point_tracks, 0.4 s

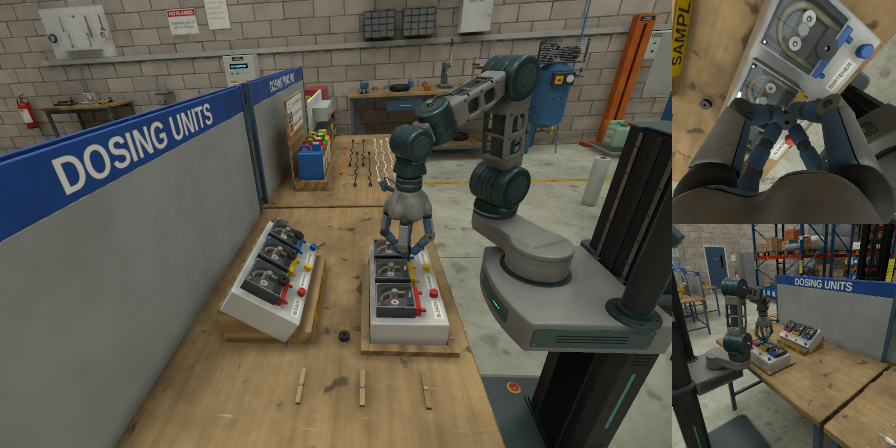R 172 59 837, 5 89 46, 95 10 -29, 18, tips 0 -15 156, 21 0 156, 0 22 157, -17 0 156. Base. Camera 612, -5 -88 -46
0: (406.7, 202.6, 0.782)
1: (396.5, 245.7, 0.843)
2: (412.0, 247.6, 0.832)
3: (0.000, -0.015, 0.156)
4: (0.021, 0.000, 0.156)
5: (0.000, 0.022, 0.157)
6: (-0.017, 0.000, 0.156)
base: (0.000, 0.000, 0.000)

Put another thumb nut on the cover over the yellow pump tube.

0: (406.7, 212.2, 0.784)
1: (399.6, 255.0, 0.842)
2: (409.0, 255.9, 0.837)
3: (-0.001, -0.003, 0.150)
4: (0.007, 0.001, 0.149)
5: (-0.003, 0.004, 0.148)
6: (-0.005, 0.001, 0.150)
base: (0.000, 0.000, -0.001)
